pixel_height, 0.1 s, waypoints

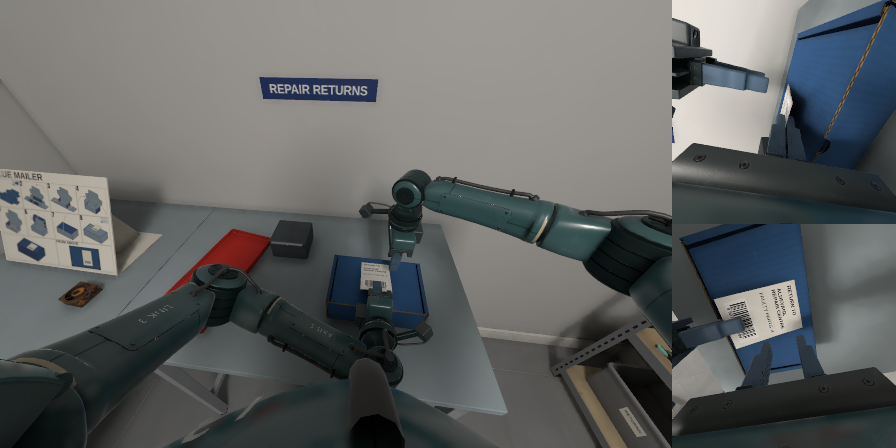R 145 438 378, -1 100 0, 13 0 99, 35. L 100 471 318, 15 28 95, -2 96 -28, 0. Base. Head 7 40. Camera 579, 0 65 76, 100 0 0

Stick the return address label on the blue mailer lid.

R377263116500500500500 L376289099479500503504 B500500500 E498497
